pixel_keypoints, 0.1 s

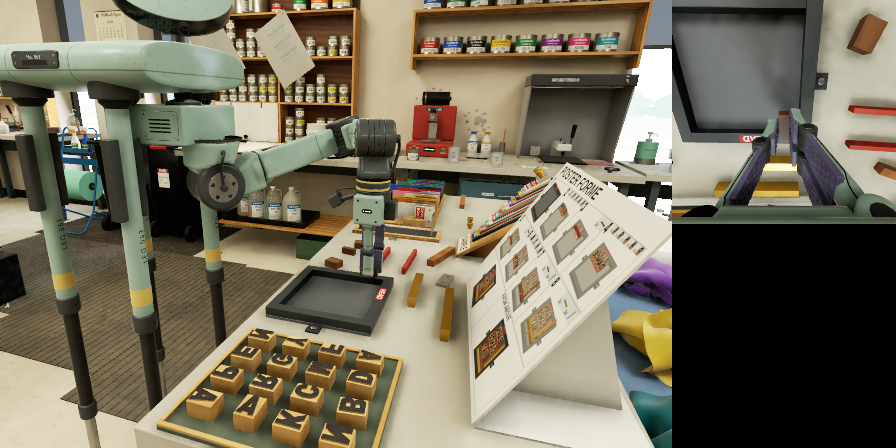R 67 82 814, -2 96 29, 31 -27 91, 12. Base. Camera 365, 2 -96 -29

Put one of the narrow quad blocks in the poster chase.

R535475502531566505533559499 B500500500
